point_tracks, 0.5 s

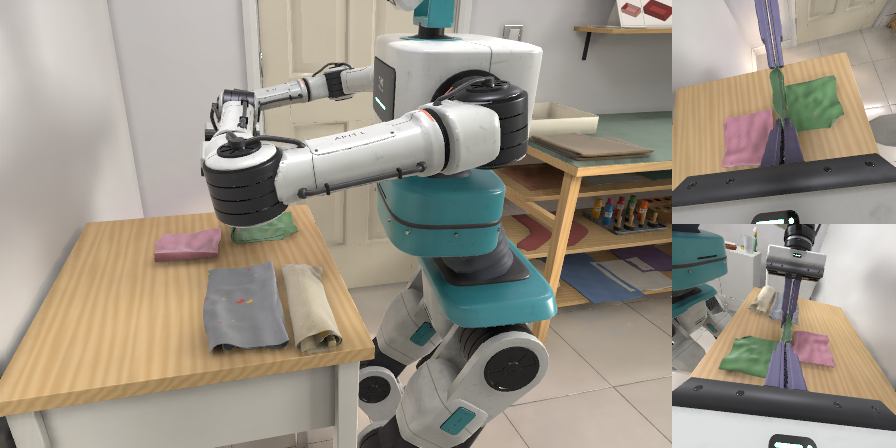R -230 -104 1109, 16 77 -61, -97 1 -24, 2. L -208 -35 1017, -18 60 78, 97 -1 24, 3. Base. Camera 1270, 0 -91 -41
0: (231.7, 141.3, 1.182)
1: (238.3, 177.0, 1.112)
2: (228.2, 176.9, 1.106)
10: (235.8, 166.3, 0.923)
11: (240.1, 206.3, 1.019)
12: (228.8, 206.4, 1.014)
base: (0.000, 0.000, 0.000)

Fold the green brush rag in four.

0: (257.3, 144.0, 1.193)
1: (259.2, 183.6, 1.130)
2: (250.6, 182.1, 1.124)
10: (270.2, 172.3, 0.951)
11: (262.3, 214.2, 1.038)
12: (250.4, 212.2, 1.030)
